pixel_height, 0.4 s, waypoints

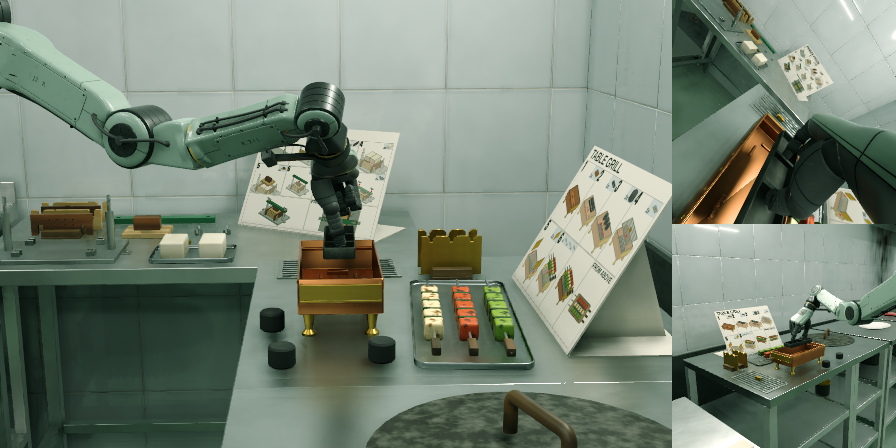R 3 386 1577, 21 98 1, 0 -1 100, 35, tips 19 19 148, 20 92 150, 8 54 75, -14 52 67. Base. Camera 529, 0 23 97, 100 1 0

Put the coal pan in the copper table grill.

R336239133500497500485t502529494i503473494m500500500r500500500 B500500500
